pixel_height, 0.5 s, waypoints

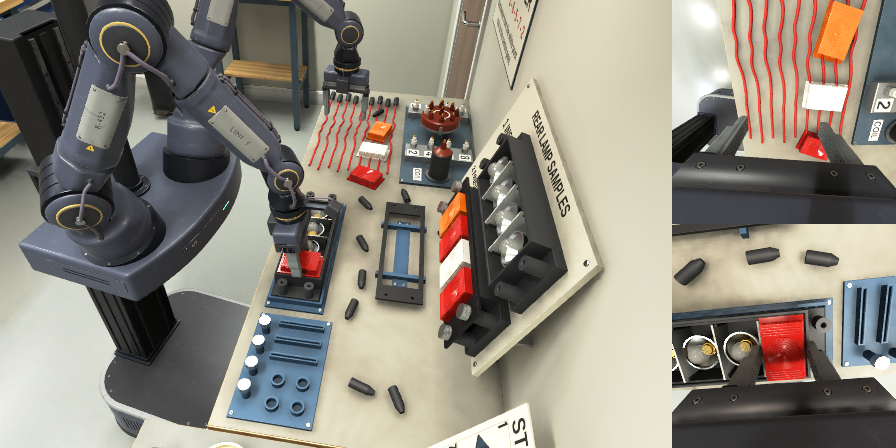R -58 707 671, 12 99 -2, -16 0 -99, 57. L 39 644 1163, 0 100 -1, 96 0 -26, 92. Base. Camera 773, 1 67 74, 100 -2 0

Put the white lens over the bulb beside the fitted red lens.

R297247107 L357118112 B500500500
